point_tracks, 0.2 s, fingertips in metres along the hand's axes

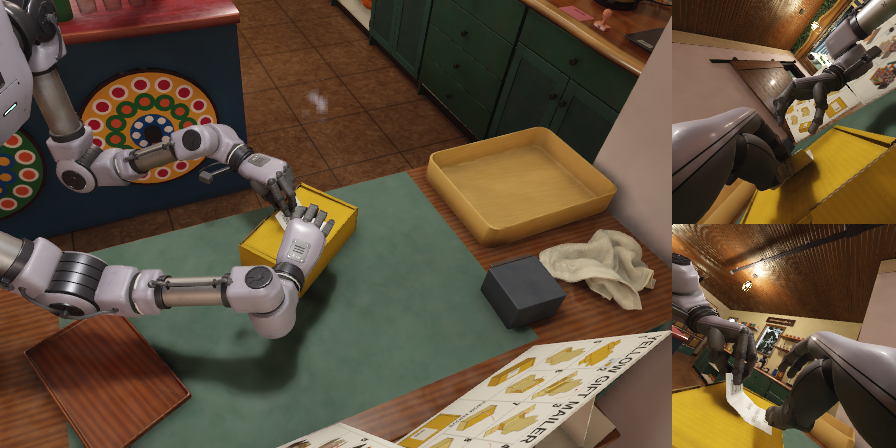R -64 10 1030, 14 -19 97, 29 -93 -22, 50, tips 15 15 124, 23 79 125, 5 79 126, -14 79 121, -35 80 110. L -106 -30 1102, 51 80 32, -63 10 77, 0, tips 15 -40 124, 21 -49 125, 5 -48 125, -12 -43 56, -28 -40 51. Base. Camera 888, 5 -69 -72
0: (289.5, 241.2, 0.914)
1: (298.3, 243.8, 1.038)
2: (308.0, 211.9, 1.022)
3 thumb: (0.015, 0.015, 0.124)
4 index: (0.023, 0.079, 0.125)
5 middle: (0.005, 0.079, 0.126)
6 ring: (-0.014, 0.079, 0.121)
7 little: (-0.035, 0.080, 0.110)
10: (254.6, 162.9, 1.063)
11: (283.2, 209.8, 1.109)
12: (288.4, 208.7, 1.094)
13 thumb: (0.015, -0.040, 0.124)
14 index: (0.021, -0.049, 0.125)
15 middle: (0.005, -0.048, 0.125)
16 ring: (-0.012, -0.043, 0.056)
17 little: (-0.028, -0.040, 0.051)
base: (0.000, 0.000, 0.000)

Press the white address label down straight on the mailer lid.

0: (301.8, 231.5, 0.942)
1: (309.1, 235.4, 1.067)
2: (318.6, 204.1, 1.051)
3 thumb: (0.014, 0.015, 0.124)
5 middle: (0.005, 0.080, 0.126)
10: (254.9, 162.6, 1.064)
11: (283.6, 209.5, 1.109)
12: (288.7, 208.4, 1.094)
13 thumb: (0.021, -0.074, 0.106)
14 index: (0.019, -0.028, 0.114)
15 middle: (0.005, -0.032, 0.114)
17 little: (-0.027, -0.040, 0.051)
